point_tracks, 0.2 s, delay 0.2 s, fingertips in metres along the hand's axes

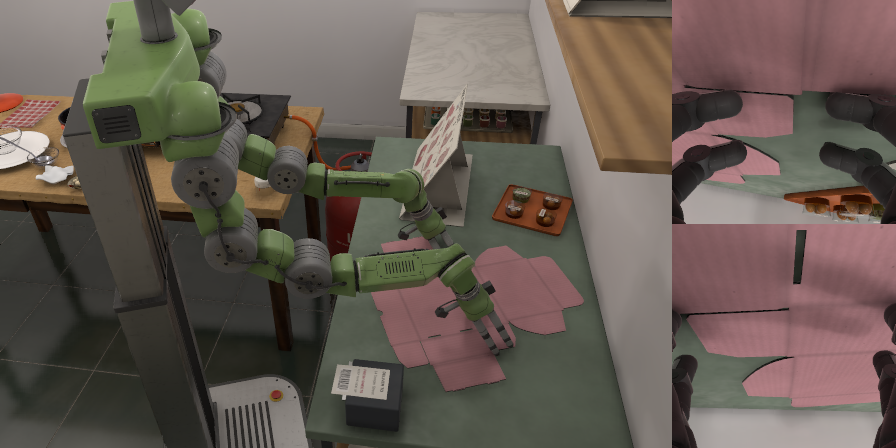R 365 237 1437, 47 59 66, -25 -63 74, 126, tips 18 -76 146, 18 74 147, -18 74 147, -18 -74 147. L 310 75 1675, 52 69 51, -16 -51 85, 48, tips 18 32 131, 18 -32 130, -18 -32 130, -18 32 130. Base. Camera 1098, -4 -79 -61
0: (471.0, 296.0, 1.358)
1: (500.8, 345.2, 1.383)
2: (474.2, 299.7, 1.491)
3 thumb: (0.018, -0.076, 0.146)
4 index: (0.018, 0.074, 0.147)
5 middle: (-0.018, 0.074, 0.147)
6 ring: (-0.018, -0.074, 0.147)
10: (427.2, 220.0, 1.614)
11: (442.2, 243.2, 1.704)
12: (449.8, 256.4, 1.646)
13 thumb: (0.018, 0.032, 0.131)
14 index: (0.018, -0.032, 0.130)
15 middle: (-0.018, -0.032, 0.130)
16 ring: (-0.018, 0.032, 0.130)
base: (0.000, 0.000, 0.000)

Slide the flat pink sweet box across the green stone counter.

0: (450.6, 288.6, 1.381)
1: (479.9, 337.2, 1.406)
2: (455.3, 292.7, 1.514)
3 thumb: (0.019, -0.073, 0.147)
10: (410.5, 215.2, 1.637)
11: (426.1, 238.4, 1.726)
12: (433.1, 251.4, 1.668)
14 index: (0.018, -0.033, 0.130)
15 middle: (-0.018, -0.033, 0.130)
